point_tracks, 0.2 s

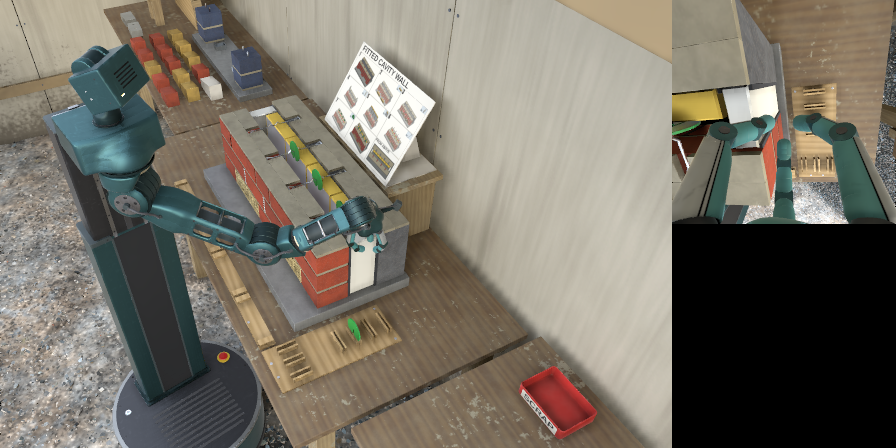R 91 56 1699, 12 61 78, -15 79 -59, 27, tips 0 -22 153, 18 11 152, -19 11 153. Base. Camera 2245, 0 -73 -68
0: (364.6, 216.5, 1.605)
1: (369.2, 236.7, 1.713)
2: (367.2, 250.5, 1.685)
3: (0.000, -0.022, 0.153)
4: (0.018, 0.011, 0.152)
5: (-0.019, 0.011, 0.153)
base: (0.000, 0.000, 0.000)

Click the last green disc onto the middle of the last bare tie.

0: (364.4, 235.1, 1.613)
1: (366.6, 256.5, 1.718)
2: (365.3, 270.0, 1.688)
4: (0.019, 0.010, 0.153)
